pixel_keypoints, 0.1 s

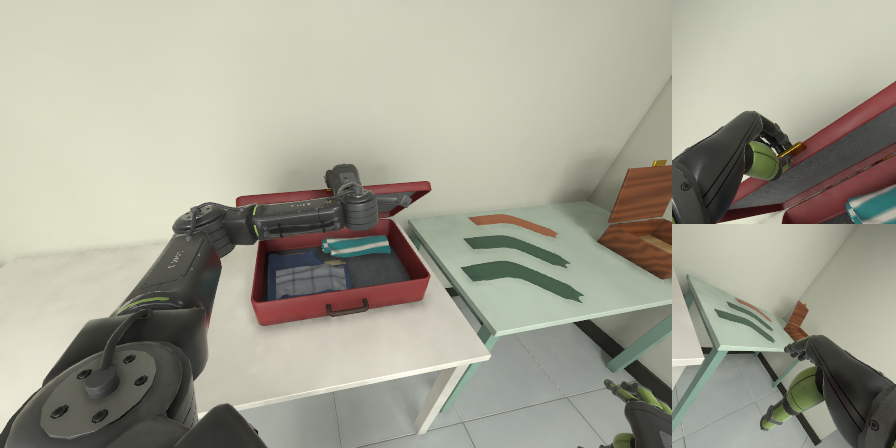R 482 345 419, 29 49 82, 53 -79 29, 96, tips 15 -13 123, 22 106 124, 4 107 126, -13 107 122, -28 104 102. L 24 -95 657, -12 18 98, 11 98 -17, 3, tips 15 -40 123, 22 -58 125, 5 -59 125, -13 -59 122, -28 -57 109. Base. Head 37 34. Camera 702, 0 -83 -57

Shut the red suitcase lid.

R830813499764841500777740499t500500500i500500500m500500500r500500500l500501500 L517422502509451503508443501t503485494i499510496m499502499r500502499 B500500500
